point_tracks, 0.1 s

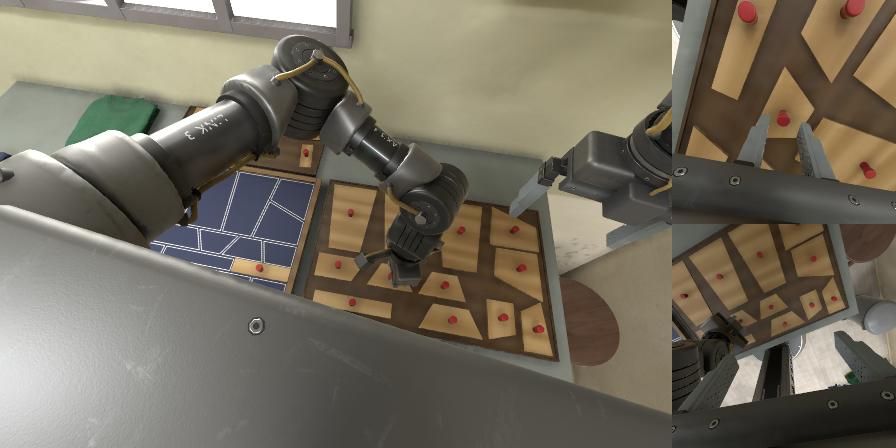R 295 -3 386, 0 46 89, 93 33 -17, 110. L 130 107 676, 0 46 89, -6 -89 46, 33. Base. Camera 704, 0 -46 -89
0: (654.5, 160.7, 0.280)
1: (513.6, 204.3, 0.397)
2: (620.9, 238.0, 0.376)
10: (404.0, 250.6, 0.569)
11: (391.5, 259.7, 0.688)
12: (395.0, 282.2, 0.664)
base: (0.000, 0.000, 0.000)

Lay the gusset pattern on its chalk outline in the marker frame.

0: (653.9, 160.4, 0.280)
1: (513.3, 204.1, 0.397)
2: (620.6, 237.8, 0.376)
10: (401.8, 254.5, 0.585)
11: (390.1, 264.0, 0.702)
12: (393.1, 283.6, 0.681)
